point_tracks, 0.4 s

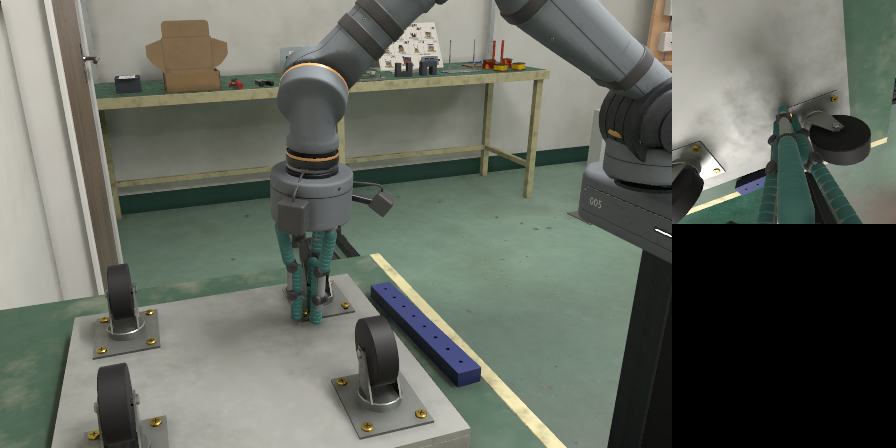R -37 114 792, -4 91 42, -67 -34 66, 15. Base. Camera 1215, -2 -93 -36
0: (309.5, 227.5, 0.741)
1: (315.9, 313.8, 0.780)
2: (299.0, 302.5, 0.803)
base: (0.000, 0.000, 0.000)

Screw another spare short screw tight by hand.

0: (302.7, 228.6, 0.738)
1: (306.8, 312.6, 0.782)
2: (302.8, 304.5, 0.799)
